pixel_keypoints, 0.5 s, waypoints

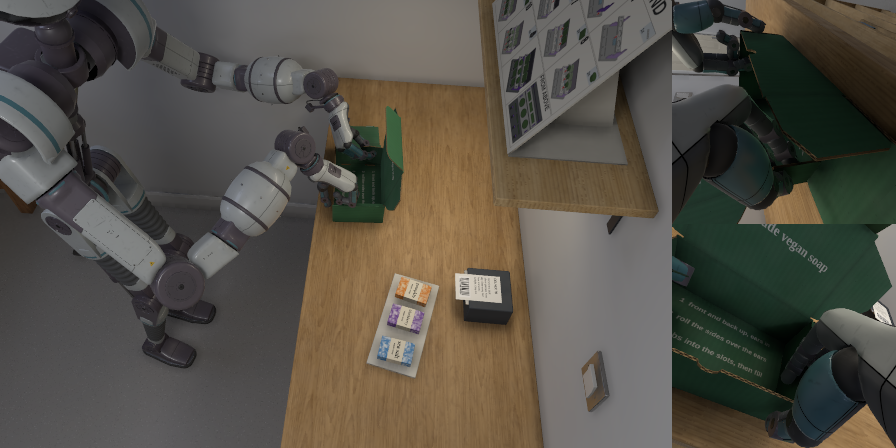R 7 -59 1647, -3 62 78, 99 15 -8, 24, tips 21 28 154, 22 89 155, 8 55 95. L 98 -219 1776, 75 43 50, 8 -81 58, 0, tips 17 -47 152, 34 -62 153, 6 -66 154. Base. Camera 2220, 0 -59 -81

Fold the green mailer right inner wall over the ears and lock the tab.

R501431507488470507506475508t500499500i500499499m500499500 L501363500530389500529396501t509467485i495517491m502514493 B500500500
